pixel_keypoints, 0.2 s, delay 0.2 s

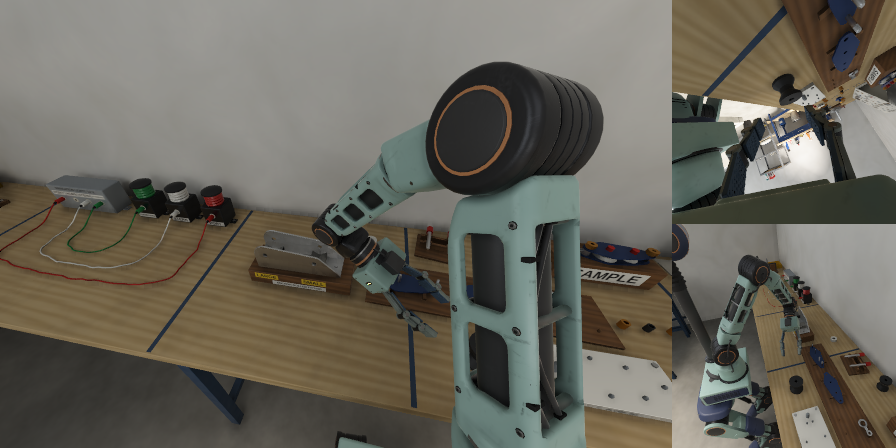R 205 186 534, 75 65 6, 54 -67 52, 72. Base. Camera 616, 0 -77 -64

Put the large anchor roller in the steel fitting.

R568599563610674526615620548 B500500500
